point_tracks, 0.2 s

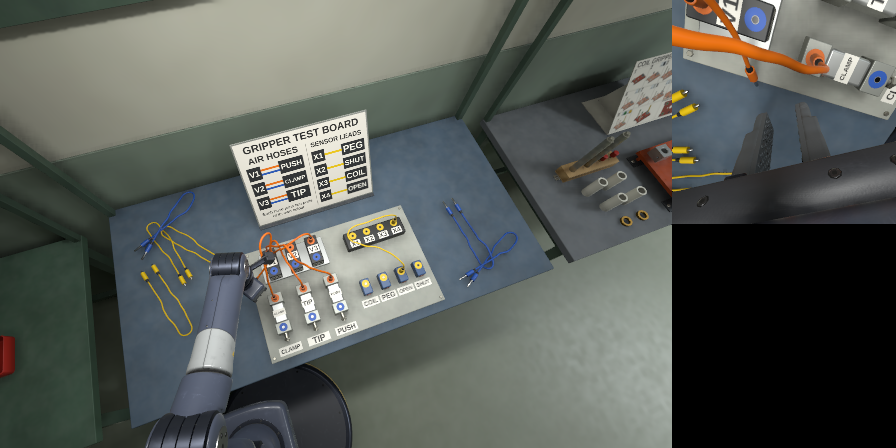R -237 181 928, -3 38 93, 81 55 -20, 25. Base. Camera 1086, 3 -39 -92
0: (239.9, 278.3, 0.817)
1: (244.1, 283.1, 0.933)
2: (256.2, 292.6, 0.924)
base: (0.000, 0.000, 0.000)

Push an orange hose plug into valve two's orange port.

0: (234.9, 268.0, 0.841)
1: (241.1, 272.4, 0.959)
2: (250.3, 284.3, 0.947)
